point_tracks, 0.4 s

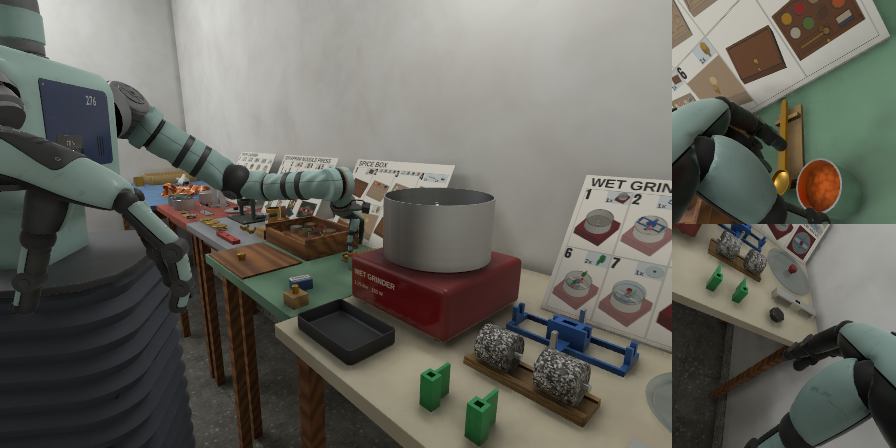R -156 48 246, 2 97 25, 99 -4 10, 81, tips 13 -10 103, 18 89 104, 3 90 105. L 53 55 981, 1 97 25, -40 23 -88, 39, tips 13 -4 104, 13 -75 106, 5 -36 62. Base. Camera 364, -2 -97 -24
0: (68.2, 108.6, 0.216)
1: (23.1, 299.3, 0.241)
2: (180.5, 290.1, 0.251)
3: (0.013, -0.010, 0.103)
4: (0.018, 0.089, 0.104)
5: (0.003, 0.090, 0.105)
10: (354.6, 199.5, 0.952)
11: (350.5, 246.4, 0.955)
12: (358.4, 240.3, 1.008)
13: (0.013, -0.004, 0.104)
14: (0.013, -0.075, 0.106)
15: (0.005, -0.036, 0.062)
base: (0.000, 0.000, 0.000)

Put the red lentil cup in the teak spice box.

0: (67.5, 108.1, 0.217)
1: (22.9, 298.5, 0.241)
2: (179.9, 289.1, 0.251)
10: (354.6, 200.5, 0.951)
11: (350.7, 247.5, 0.954)
12: (358.6, 241.3, 1.007)
13: (0.013, -0.003, 0.104)
15: (0.005, -0.037, 0.062)
